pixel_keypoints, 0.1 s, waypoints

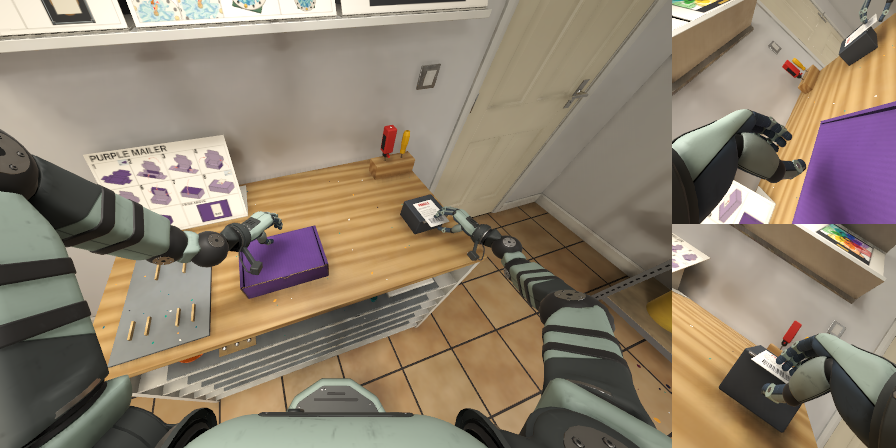R 355 -7 780, -54 9 83, -26 -96 -7, 31, tips 13 17 105, 17 61 105, 3 61 105, -11 62 103. L -170 26 627, 16 33 93, -40 88 -25, 31, tips 13 -18 104, 18 -61 105, 4 -61 105, -11 -61 102. Base. Head 0 50. Camera 1522, 0 -64 -77

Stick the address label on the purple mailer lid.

R638490499603503499601488500t500507500i500493500m500494500r500493500 L416489499433527498443498501t500500500i500501500m500499500r500500500 B500500500 E501500
